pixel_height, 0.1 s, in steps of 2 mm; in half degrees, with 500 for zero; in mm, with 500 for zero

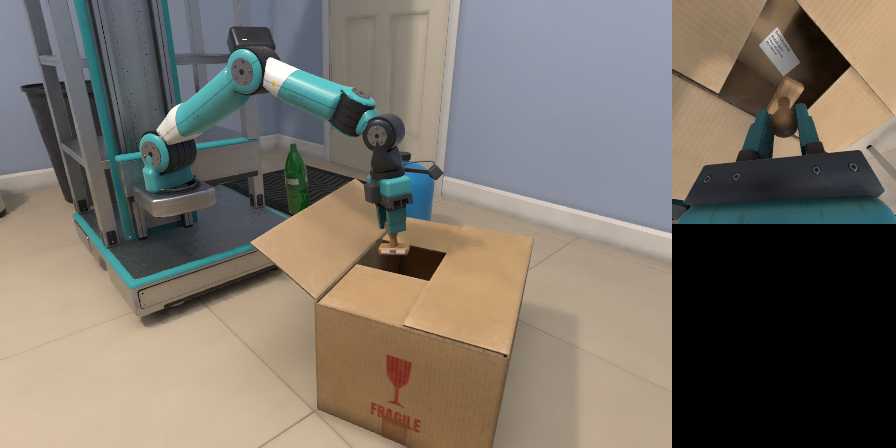R 115 340 813, 12 99 -7, 36 -11 -93, 30. Camera 674, 0 39 92, 100 0 0

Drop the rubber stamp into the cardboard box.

R392243144500500500471
